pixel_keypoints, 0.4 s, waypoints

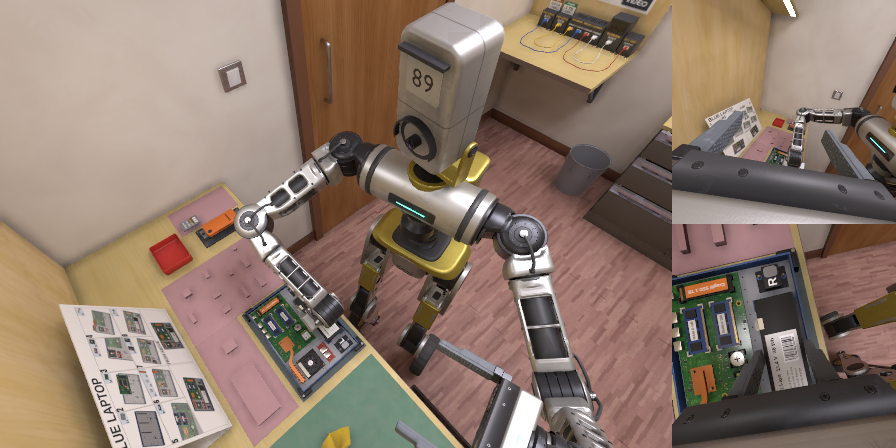R -58 264 1034, -19 26 95, 76 -57 31, 55. L 119 212 450, -81 -40 42, 58 -64 50, 110. Base. Camera 1020, -3 -60 -80

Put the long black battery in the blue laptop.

R486630505471641506488621502 L685834500 B500500500
